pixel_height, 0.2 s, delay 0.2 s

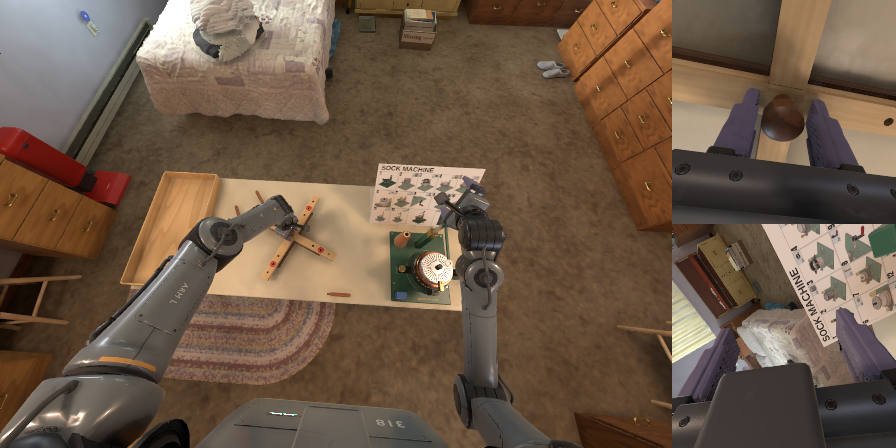R 350 580 312, 21 59 78, -34 79 -51, 94. L -199 943 322, 0 100 0, -46 0 -89, 46. Base. Camera 1013, 0 93 36, 100 0 0

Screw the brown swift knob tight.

R455195433 L290232071500500500460 B500500500
